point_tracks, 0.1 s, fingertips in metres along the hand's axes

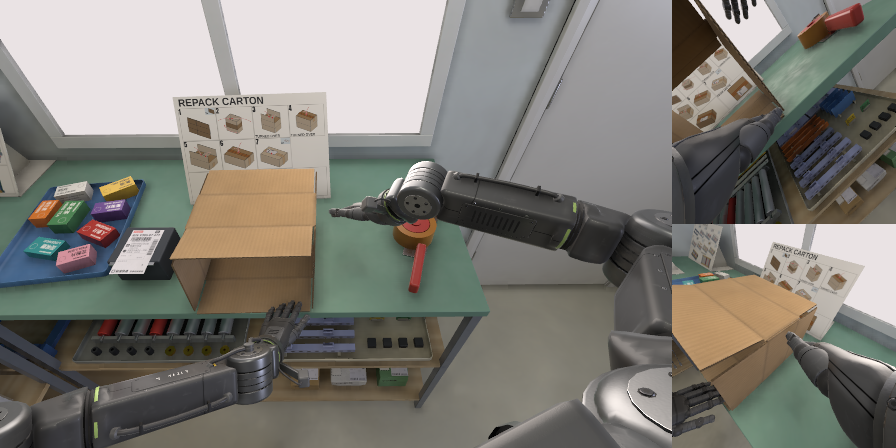R 24 37 644, -38 82 42, -34 -55 76, 24, tips 46 87 62, 22 118 85, 4 129 86, -15 122 82, -34 103 71. L -98 258 697, 7 60 80, -10 80 -59, 25, tips 47 -87 62, 22 -122 80, 4 -127 88, -14 -118 85, -33 -103 71. Base. Head -21 46. Camera 1488, 0 -69 -72
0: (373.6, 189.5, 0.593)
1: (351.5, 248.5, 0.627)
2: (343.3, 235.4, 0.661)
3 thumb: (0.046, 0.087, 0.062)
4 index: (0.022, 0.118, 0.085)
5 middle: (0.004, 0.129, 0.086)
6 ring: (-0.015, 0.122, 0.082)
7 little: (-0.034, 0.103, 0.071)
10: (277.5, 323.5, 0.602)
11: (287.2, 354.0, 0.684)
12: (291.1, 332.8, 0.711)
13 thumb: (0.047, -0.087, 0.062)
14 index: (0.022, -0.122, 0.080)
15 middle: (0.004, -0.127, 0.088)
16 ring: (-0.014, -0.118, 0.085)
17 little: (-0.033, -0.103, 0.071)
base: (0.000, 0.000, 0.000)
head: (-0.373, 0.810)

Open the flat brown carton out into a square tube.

0: (373.3, 189.6, 0.594)
1: (351.3, 248.5, 0.628)
2: (343.2, 235.4, 0.661)
3 thumb: (0.047, 0.087, 0.062)
4 index: (0.022, 0.120, 0.082)
10: (273.3, 317.6, 0.599)
11: (284.0, 349.2, 0.679)
12: (286.9, 336.6, 0.697)
15 middle: (0.005, -0.101, 0.106)
16 ring: (-0.016, -0.110, 0.092)
17 little: (-0.034, -0.103, 0.072)
